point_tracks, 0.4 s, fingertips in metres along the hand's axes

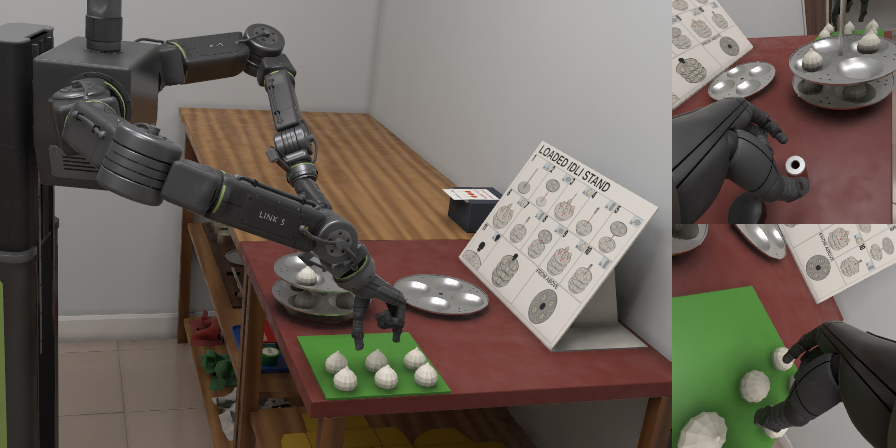R 66 180 1438, 1 99 17, 84 -10 53, 38, tips 13 5 105, 12 73 105, 6 36 62, -8 34 55, -18 33 50. L -66 22 1834, -32 94 -10, -86 -25 44, 27, tips 12 -12 104, 13 -66 105, 6 -36 62, -8 -34 56, -18 -32 50. Base. Camera 703, 9 -94 -33
0: (377.6, 262.9, 1.418)
1: (362.2, 341.1, 1.423)
2: (392.3, 335.1, 1.454)
3 thumb: (0.013, 0.005, 0.105)
4 index: (0.012, 0.073, 0.105)
5 middle: (0.006, 0.036, 0.062)
6 ring: (-0.008, 0.034, 0.055)
7 little: (-0.018, 0.033, 0.050)
10: (321.4, 177.7, 1.846)
11: (292.2, 231.2, 1.844)
12: (312.1, 237.2, 1.824)
13 thumb: (0.012, -0.012, 0.104)
14 index: (0.013, -0.066, 0.105)
15 middle: (0.006, -0.036, 0.062)
16 ring: (-0.008, -0.034, 0.056)
17 little: (-0.018, -0.032, 0.050)
base: (0.000, 0.000, 0.000)

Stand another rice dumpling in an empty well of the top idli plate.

0: (376.4, 268.1, 1.421)
1: (362.7, 346.1, 1.426)
2: (391.1, 340.2, 1.456)
3 thumb: (0.013, 0.008, 0.105)
4 index: (0.013, 0.069, 0.105)
5 middle: (0.006, 0.037, 0.061)
6 ring: (-0.008, 0.033, 0.055)
10: (321.3, 177.6, 1.846)
11: (292.1, 231.2, 1.845)
12: (312.1, 237.1, 1.824)
13 thumb: (0.013, -0.012, 0.104)
14 index: (0.013, -0.066, 0.106)
16 ring: (-0.008, -0.033, 0.055)
